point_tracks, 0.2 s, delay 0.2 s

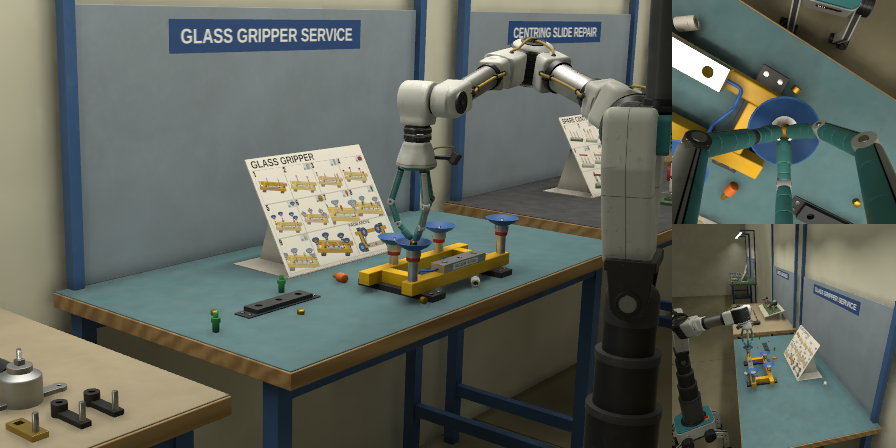R 168 23 2138, -2 98 21, -65 15 -75, 5, tips 0 -9 199, 8 5 200, -7 4 200. Base. Camera 618, 2 -98 -21
0: (415.1, 178.6, 2.113)
1: (416.6, 232.7, 2.148)
2: (409.8, 234.6, 2.129)
3: (0.000, -0.009, 0.199)
4: (0.008, 0.005, 0.200)
5: (-0.007, 0.004, 0.200)
base: (0.000, 0.000, 0.000)

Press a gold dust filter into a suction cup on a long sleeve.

0: (414.8, 180.6, 2.113)
1: (415.6, 234.8, 2.146)
2: (410.2, 236.3, 2.131)
3: (0.000, -0.001, 0.197)
4: (-0.003, -0.002, 0.196)
5: (0.004, -0.002, 0.196)
